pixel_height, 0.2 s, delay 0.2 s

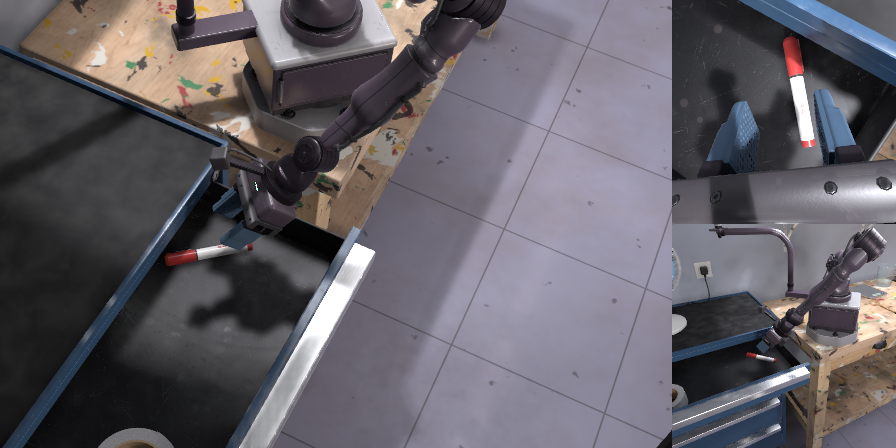R -48 1195 845, -64 75 -16, -24 0 97, 48. Camera 1290, 7 81 58, 100 -9 0

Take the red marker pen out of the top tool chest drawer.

R215235057500496500500
